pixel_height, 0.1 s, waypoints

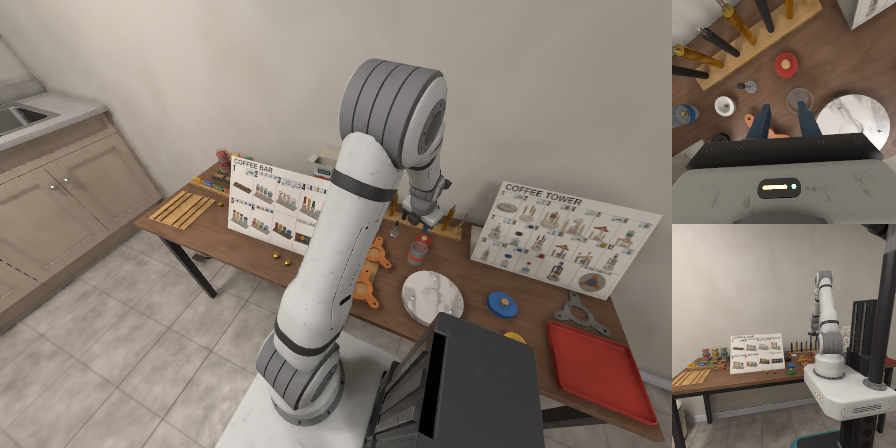R 276 583 538, 22 94 26, 66 5 -75, 38. Base. Head -66 47. Camera 757, 0 73 68, 100 0 0

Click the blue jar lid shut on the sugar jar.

R461252144496532503500 B500500500 E504500
